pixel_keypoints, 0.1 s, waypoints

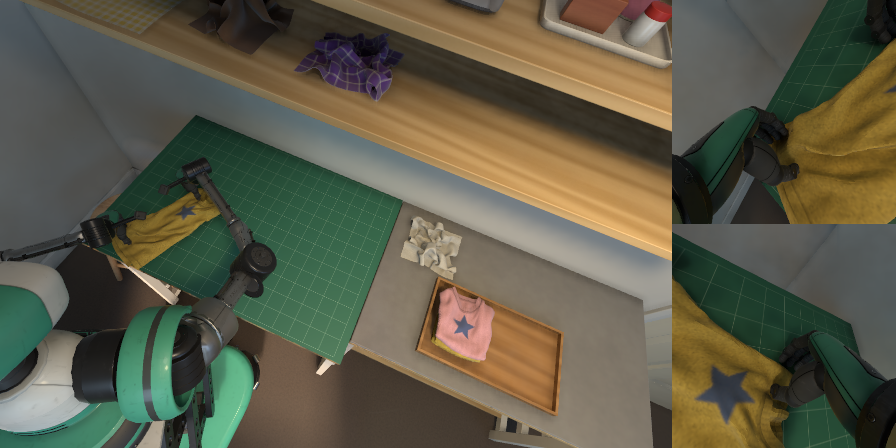R -488 -108 1130, -6 53 84, -70 -63 35, 37, tips 15 21 124, 21 73 125, 4 73 125, -12 73 122, -27 75 109. L -659 30 1032, -11 48 87, 54 77 -36, 48, tips 15 -15 124, 21 -78 125, 4 -79 125, -12 -79 122, -28 -82 109. Base. Camera 1007, 12 -48 -87

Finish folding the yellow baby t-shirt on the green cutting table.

R346417504363461501353444505t500500500i500500500m500499499r500500500l500500500 L271484502294527500286499503t500501500i500500500m500500500r500500500l500500500 B500500500
